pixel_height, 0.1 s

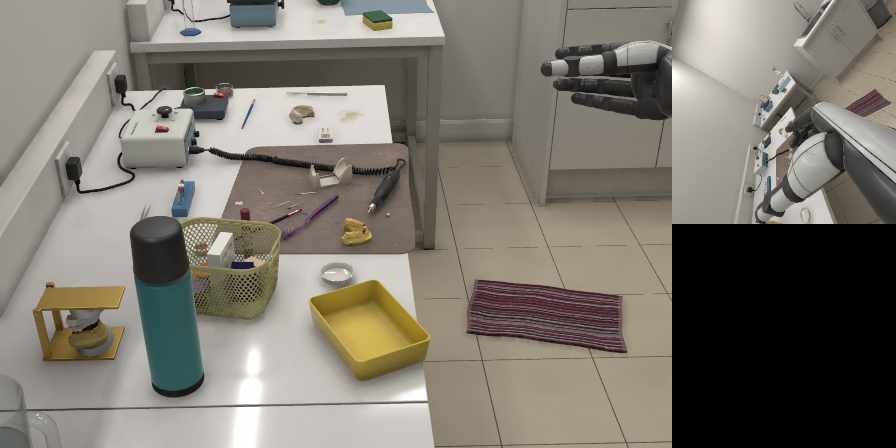R 313 452 1215, -94 9 33, 34 24 91, 127, tips 21 -15 175, 27 148 177, 6 117 174, -18 126 174, -39 138 150. Camera 851, -1 51 86, 100 2 0

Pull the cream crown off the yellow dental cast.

R560062398500500500471i495500499m503445439r503430424l510414454
